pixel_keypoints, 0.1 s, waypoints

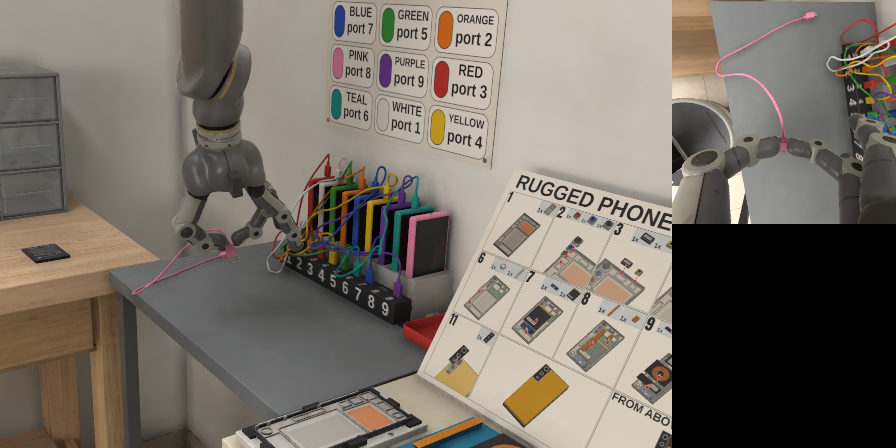R -158 29 1127, -1 82 58, 91 -24 35, 7, tips 0 -17 159, 30 92 177, 0 13 161, -30 92 177. Base. Camera 473, 4 -96 -29

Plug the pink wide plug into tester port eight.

R395436469399531485412528479t500508495i500502500m500489494r500501500 B500500500
